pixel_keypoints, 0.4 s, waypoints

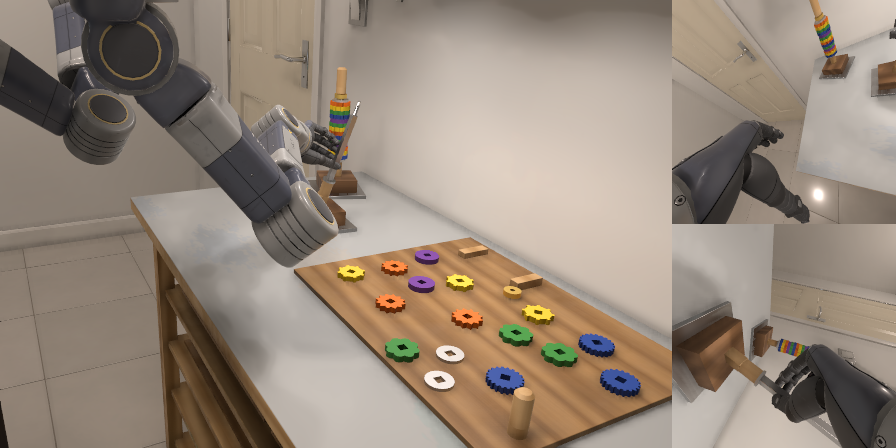R -10 -129 1293, 75 32 58, -46 -38 80, 7, tips 15 32 124, 21 55 126, 4 53 125, -13 49 121, -27 49 109. L -424 -244 1268, -5 93 37, -40 32 -86, 96, tips 15 12 123, 21 -106 124, 4 -106 125, -13 -107 122, -28 -104 102. Base. Camera 501, 5 -93 -37

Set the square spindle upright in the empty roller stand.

R442379506491410505487407501t498521493i499482492m500499499r501498499l500500500 L291233500275329500314316500 B500500500
